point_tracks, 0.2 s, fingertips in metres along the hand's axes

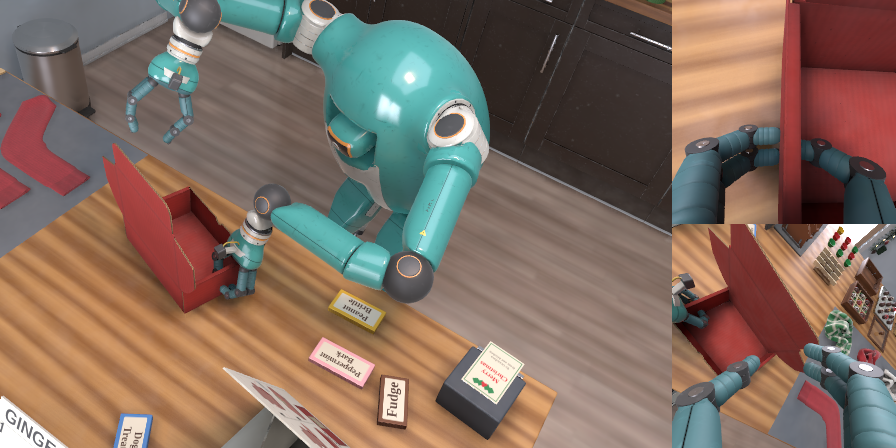R -348 -180 1237, -46 84 29, -84 -31 -44, 47, tips 0 -35 146, 12 29 147, -12 29 147. L -235 134 1373, -48 75 45, -60 -66 46, 5, tips 0 12 127, 12 -10 129, -12 -10 129. Base. Camera 1128, 12 -68 -72
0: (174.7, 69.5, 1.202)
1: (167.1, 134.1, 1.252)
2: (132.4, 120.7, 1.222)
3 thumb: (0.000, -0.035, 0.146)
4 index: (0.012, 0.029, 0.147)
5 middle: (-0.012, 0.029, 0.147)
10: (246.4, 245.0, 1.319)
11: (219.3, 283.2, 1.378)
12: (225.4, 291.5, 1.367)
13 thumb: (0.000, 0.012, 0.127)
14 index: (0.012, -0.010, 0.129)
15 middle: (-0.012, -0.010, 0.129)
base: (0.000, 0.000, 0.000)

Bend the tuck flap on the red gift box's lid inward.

0: (170.4, 75.5, 1.178)
1: (158.3, 139.1, 1.227)
2: (130.4, 129.6, 1.196)
3 thumb: (0.000, -0.025, 0.144)
4 index: (0.012, 0.019, 0.145)
5 middle: (-0.012, 0.019, 0.145)
10: (246.2, 247.8, 1.325)
11: (220.2, 286.4, 1.384)
12: (225.1, 293.1, 1.375)
13 thumb: (0.000, 0.000, 0.120)
14 index: (0.012, 0.001, 0.124)
15 middle: (-0.012, 0.000, 0.124)
